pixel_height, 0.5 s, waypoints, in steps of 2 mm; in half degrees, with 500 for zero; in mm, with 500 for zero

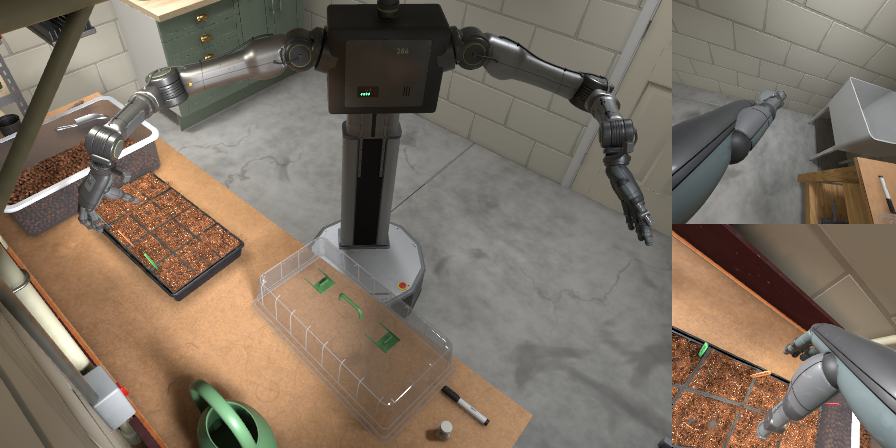R -645 1011 995, 13 95 28, -75 28 -60, 114, tips 18 -13 147, 25 119 150, 4 124 149, -15 126 145, -33 123 122. L 738 935 889, -53 67 -53, -84 -35 41, 33, tips 67 -124 89, 31 -166 121, 5 -182 121, -21 -172 116, -48 -146 102. Camera 2075, 1 73 69, 100 -1 0

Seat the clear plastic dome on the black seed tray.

R111210527503501499500t500500501i500505498m500500500l500500500 L606224570500500500501t500500500i501497496m500500499r500500500
